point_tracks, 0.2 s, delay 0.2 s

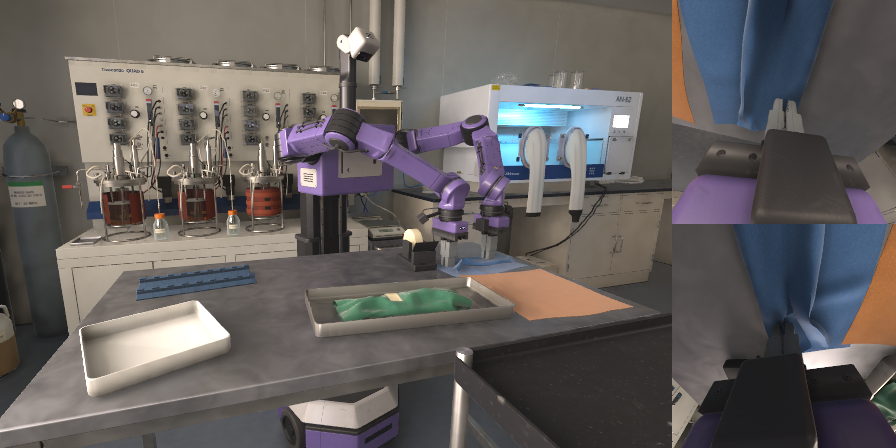R 322 108 1050, 1 98 20, 42 18 -89, 6. L 467 94 1118, 0 98 19, -42 -17 89, 6. Base. Camera 330, 0 -98 -20
0: (449.2, 219.5, 1.027)
1: (443.9, 259.3, 1.062)
2: (450.1, 261.7, 1.039)
10: (490.3, 214.9, 1.095)
11: (483.8, 252.4, 1.130)
12: (490.6, 254.6, 1.107)
base: (0.000, 0.000, 0.000)

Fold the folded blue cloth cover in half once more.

0: (447.1, 221.0, 1.021)
1: (441.2, 260.6, 1.059)
2: (448.8, 263.7, 1.031)
10: (490.8, 215.7, 1.094)
11: (483.4, 253.0, 1.132)
12: (491.8, 255.7, 1.103)
